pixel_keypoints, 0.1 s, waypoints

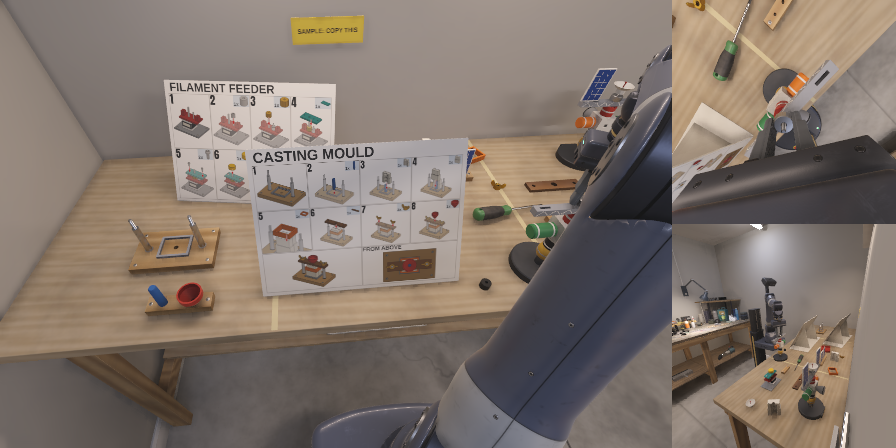R 453 -43 593, 1 68 74, 89 34 -32, 25. Base. Head -5 47. Camera 1510, 0 -68 -73

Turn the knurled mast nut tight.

R791378499731455502765469497 B500501500 E504499
